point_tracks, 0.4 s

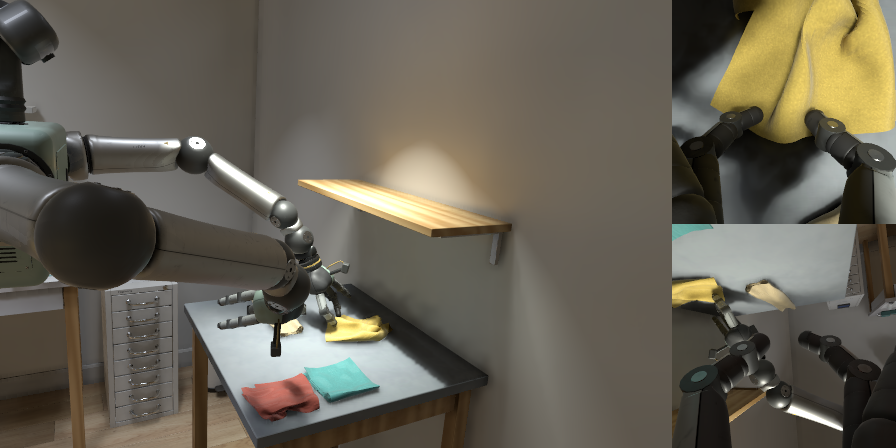R -125 182 968, -20 36 91, -98 -3 -20, 24, tips 0 -22 145, 23 101 131, 0 20 147, -23 103 129. L -2 251 1304, 41 90 15, -22 25 -94, 36, tips 0 28 145, 23 -103 129, 0 -26 147, -23 -102 129. Base. Camera 560, 7 -97 -22
0: (278.7, 300.3, 0.859)
1: (284.2, 313.2, 0.972)
2: (262.2, 313.3, 0.963)
3: (0.000, -0.022, 0.145)
4: (0.023, 0.101, 0.131)
5: (0.000, 0.020, 0.147)
6: (-0.023, 0.103, 0.129)
10: (315.9, 276.2, 1.286)
11: (331.8, 319.7, 1.277)
12: (336.4, 310.8, 1.330)
13: (0.000, 0.028, 0.145)
14: (0.023, -0.103, 0.129)
15: (0.000, -0.026, 0.147)
16: (-0.023, -0.102, 0.129)
base: (0.000, 0.000, 0.000)

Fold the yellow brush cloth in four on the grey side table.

0: (278.6, 300.3, 0.859)
1: (284.1, 313.2, 0.972)
2: (262.1, 313.3, 0.963)
4: (0.023, 0.103, 0.128)
5: (0.000, 0.020, 0.146)
10: (316.0, 277.8, 1.286)
11: (332.3, 320.7, 1.281)
12: (336.3, 312.8, 1.326)
13: (0.000, 0.023, 0.145)
15: (0.000, -0.021, 0.147)
